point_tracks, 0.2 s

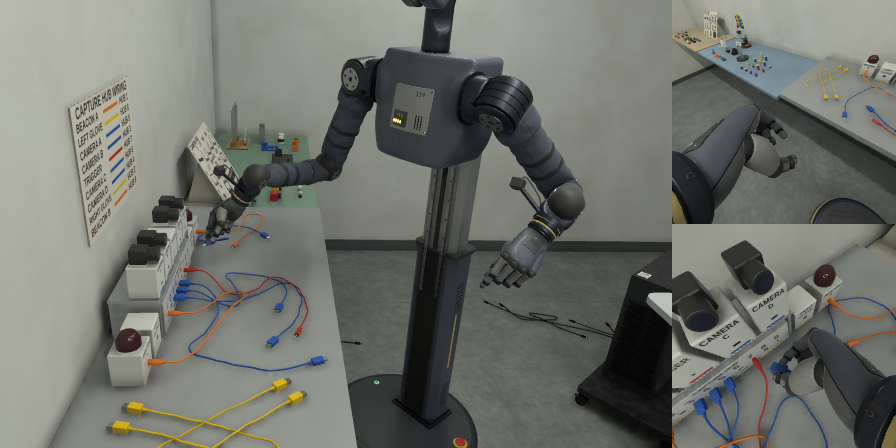R -356 45 1524, -29 93 -23, -62 1 78, 0, tips 17 36 124, 15 62 125, 6 40 64, -9 38 59, -20 38 54. L 319 114 1125, -51 67 54, 44 -34 83, 17, tips 15 -24 124, 15 -69 125, 6 -43 74, -10 -40 66, -22 -39 59. Base. Camera 776, 5 -92 -40
0: (224.3, 199.9, 1.552)
1: (211.8, 238.7, 1.516)
2: (208.7, 238.6, 1.532)
3: (0.017, 0.036, 0.124)
4: (0.015, 0.062, 0.125)
5: (0.006, 0.040, 0.064)
6: (-0.009, 0.038, 0.059)
7: (-0.020, 0.038, 0.054)
10: (526.5, 239.9, 1.060)
11: (488.2, 273.4, 1.140)
12: (484.5, 280.7, 1.110)
13: (0.015, -0.024, 0.124)
14: (0.015, -0.069, 0.125)
15: (0.006, -0.043, 0.074)
16: (-0.010, -0.040, 0.066)
17: (-0.022, -0.039, 0.059)
base: (0.000, 0.000, 0.000)

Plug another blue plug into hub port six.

0: (226.9, 204.9, 1.531)
1: (209.6, 243.3, 1.502)
2: (207.3, 242.6, 1.519)
3: (0.021, 0.074, 0.102)
4: (0.024, 0.024, 0.103)
6: (-0.009, 0.038, 0.058)
7: (-0.019, 0.038, 0.054)
10: (526.5, 240.0, 1.060)
11: (488.1, 273.5, 1.140)
12: (484.5, 280.8, 1.110)
16: (-0.010, -0.040, 0.065)
17: (-0.021, -0.039, 0.059)
